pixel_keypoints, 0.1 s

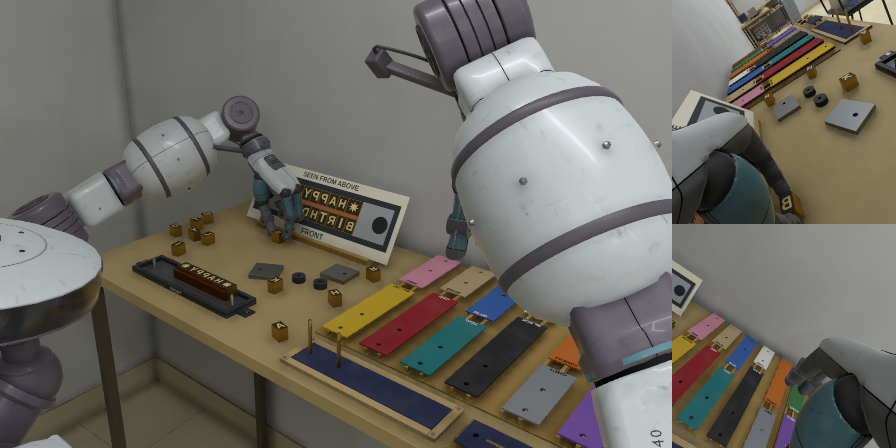R 173 1 725, -1 92 38, 64 -29 71, 119, tips 21 -14 152, 30 130 154, 6 130 155. L -122 12 1371, 2 93 36, -81 -20 56, 9, tips 21 -37 153, 23 -79 155, 9 -54 93. Base. Camera 562, 1 -92 -38

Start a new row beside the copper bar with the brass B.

L440427500439506498446508502t501495498i501506498m500500497 B500500500
